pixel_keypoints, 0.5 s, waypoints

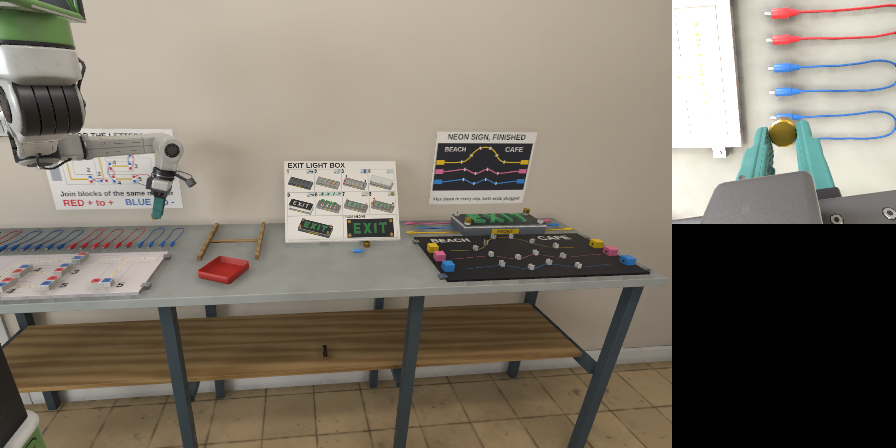R -597 -37 1222, -28 92 26, -25 -34 91, 24. Base. Camera 537, 2 -93 -36

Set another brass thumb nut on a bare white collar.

R328431500322483509323481491 B498474500
